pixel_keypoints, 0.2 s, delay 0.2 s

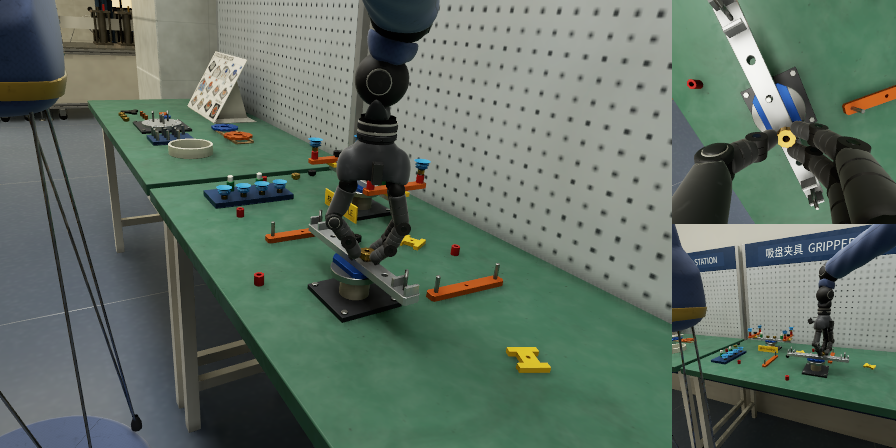R 49 38 806, -6 92 38, 100 4 7, 12, tips 0 -19 176, 15 17 178, -15 15 177. Base. Camera 446, 6 -92 -38

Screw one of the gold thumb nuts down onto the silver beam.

R537424497519532487540527507t500496500i500505500m500504500 B500500500
